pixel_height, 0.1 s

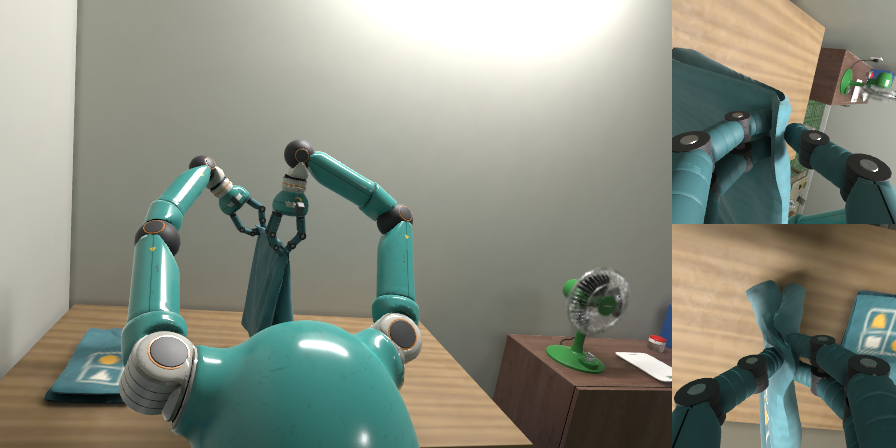R -93 271 1030, -4 100 -2, -91 -5 -41, 1, tips 0 -9 145, 12 8 146, -12 9 146. L -188 270 1241, 69 66 30, 60 -75 27, 4, tips 0 9 146, 12 -13 145, -12 -12 145. Base. Camera 669, 3 18 98, 99 -14 0

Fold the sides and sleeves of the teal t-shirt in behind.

R283248398500500500499t500522488i500482492m500484493 L260226399500500500496t500477487i500515494m500516493 B497520531
